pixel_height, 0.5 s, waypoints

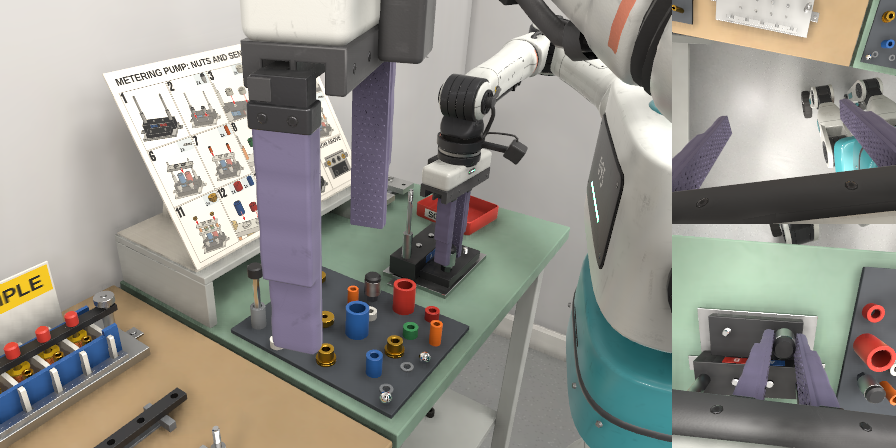R 186 491 824, 0 100 0, -66 0 -75, 25. L 2 184 303, 0 100 0, 31 0 95, 128. Base. Camera 549, 0 47 88, 100 0 0

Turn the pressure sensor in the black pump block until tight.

R447252059500623500475 L338256366 B500500500
